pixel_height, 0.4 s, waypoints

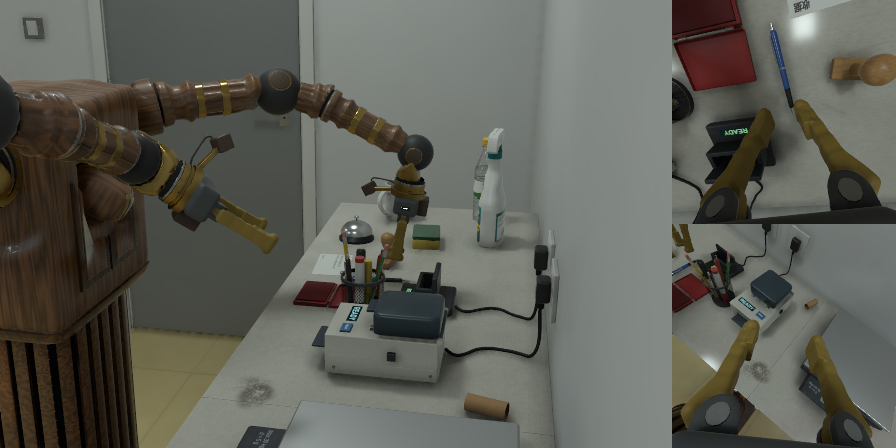R -113 379 1104, 77 59 22, 28 0 -96, 60. L 123 578 1570, -16 99 1, 12 1 99, 27. Camera 655, 0 32 95, 100 1 0

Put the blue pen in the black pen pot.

R258232276 L396276014500500499500
